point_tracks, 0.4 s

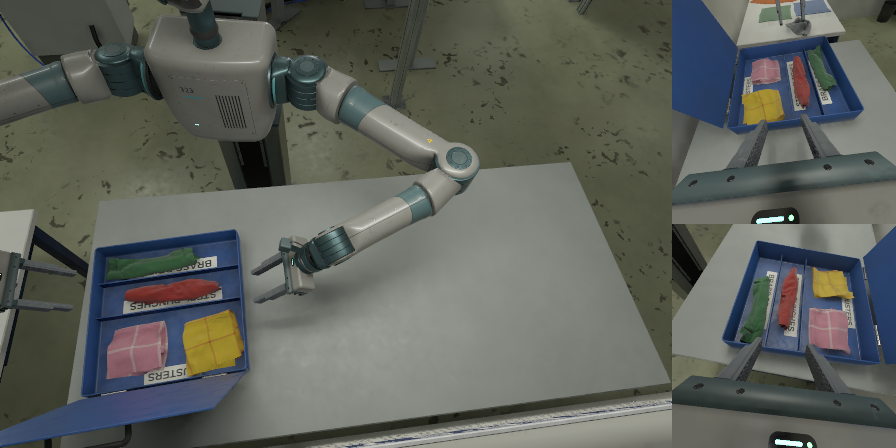R -676 167 1039, 58 27 77, 18 88 -44, 80. L -193 153 1026, -73 41 54, -17 -88 44, 62. Base. Camera 2045, 4 -45 -89
0: (10.8, 281.6, 0.947)
1: (69.2, 270.7, 1.061)
2: (64.8, 308.5, 1.017)
10: (290.2, 267.6, 0.961)
11: (256.2, 269.2, 1.044)
12: (259.3, 300.5, 1.009)
base: (0.000, 0.000, 0.000)

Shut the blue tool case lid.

0: (10.7, 281.6, 0.947)
1: (69.1, 270.7, 1.062)
2: (64.7, 308.5, 1.018)
10: (309.6, 291.9, 0.912)
11: (266.5, 293.0, 0.977)
12: (269.9, 322.6, 0.946)
